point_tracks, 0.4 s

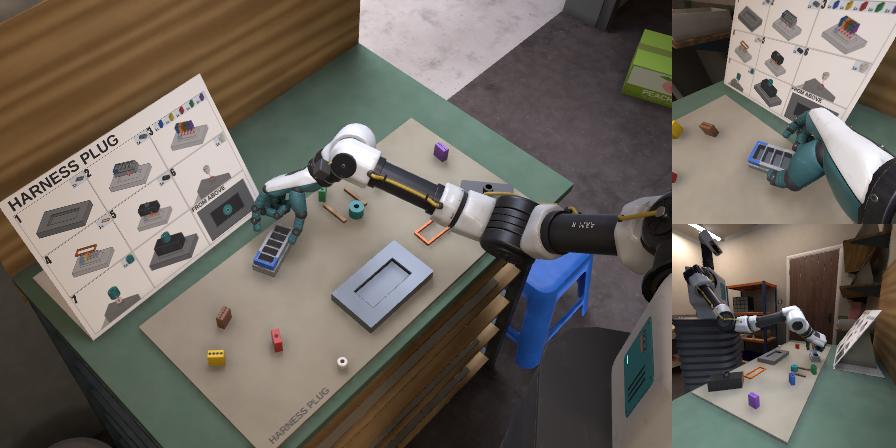R -114 13 1455, -23 91 34, -92 -31 22, 37, tips 15 11 125, 15 82 125, 6 44 75, -10 40 66, -22 39 60. Base. Camera 1247, 1 -60 -80
0: (287.3, 169.7, 1.414)
1: (287.8, 234.7, 1.449)
2: (260.3, 225.1, 1.462)
3: (0.015, 0.011, 0.125)
4: (0.015, 0.082, 0.125)
5: (0.006, 0.044, 0.075)
6: (-0.010, 0.040, 0.066)
7: (-0.022, 0.039, 0.060)
base: (0.000, 0.000, 0.000)

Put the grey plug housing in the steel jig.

0: (286.5, 173.6, 1.418)
1: (287.0, 238.3, 1.453)
2: (259.5, 228.7, 1.466)
4: (0.015, 0.083, 0.126)
6: (-0.010, 0.040, 0.065)
7: (-0.021, 0.039, 0.059)
